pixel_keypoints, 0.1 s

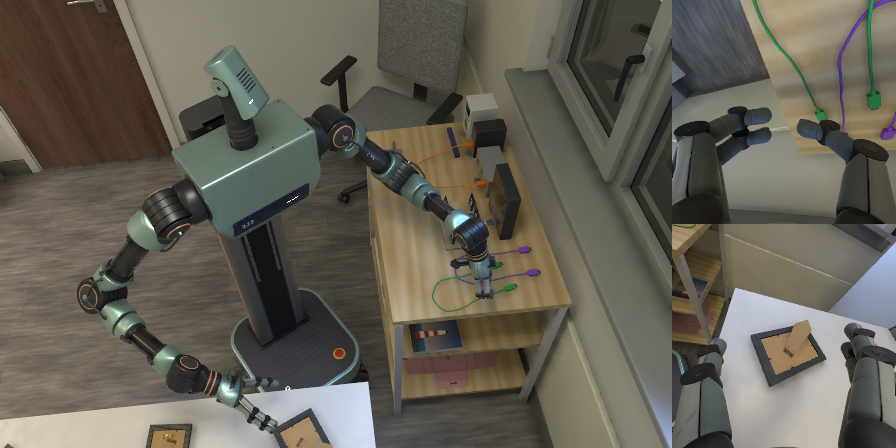R -163 456 1478, 89 38 24, 4 47 -88, 126, tips 0 -75 146, 12 74 147, -12 74 147. L 446 188 1705, 36 69 63, 26 -72 65, 25, tips 0 22 130, 12 -20 131, -12 -20 131. Base. Camera 1558, -8 -63 -77

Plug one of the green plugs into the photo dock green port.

R392744500437735500434799500 L649552505655581507656599506i500500500m500500500 B500500500
